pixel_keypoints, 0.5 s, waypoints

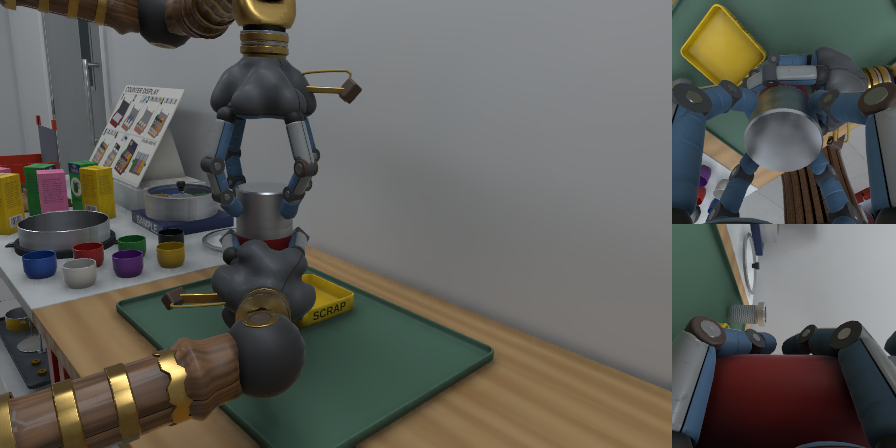R -107 50 763, -13 -27 95, 72 -69 -10, 22, tips 0 -24 172, 15 -4 169, -4 18 168, -14 4 169. L -96 -35 679, -4 96 27, 71 22 -67, 75, tips 0 48 179, 49 0 179, 0 -47 179, -47 0 179. Camera 370, 4 -96 -27

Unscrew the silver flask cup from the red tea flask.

R428597501422560500436541502t500515493i481508490m506486494r516490492 L428325499451467522408455480t500474490i464499485m500536484r536500484
